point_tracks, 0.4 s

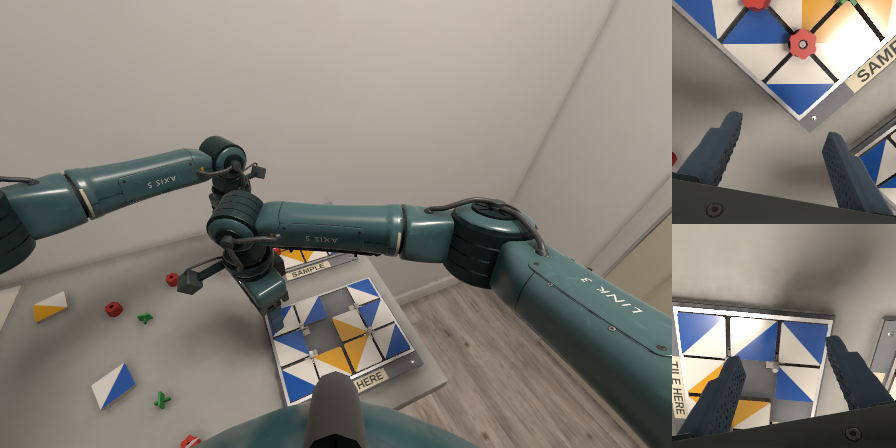R -124 151 507, 0 74 67, -65 -51 56, 66. L -194 41 635, 0 74 67, 81 39 -44, 66. Base. Head 0 42. Camera 572, 0 -74 -67
0: (251.0, 264.7, 0.426)
1: (277.7, 326.1, 0.483)
2: (252.3, 293.0, 0.531)
10: (234.0, 197.9, 0.554)
11: (260.5, 250.0, 0.616)
12: (234.1, 233.5, 0.653)
base: (0.000, 0.000, 0.000)
head: (-0.002, 0.741)

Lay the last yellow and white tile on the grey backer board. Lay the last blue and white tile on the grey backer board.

0: (248.9, 263.6, 0.428)
1: (275.4, 324.6, 0.485)
2: (250.2, 291.6, 0.533)
10: (198.8, 191.9, 0.568)
11: (222.1, 246.8, 0.623)
12: (209.1, 225.0, 0.674)
head: (-0.003, 0.740)
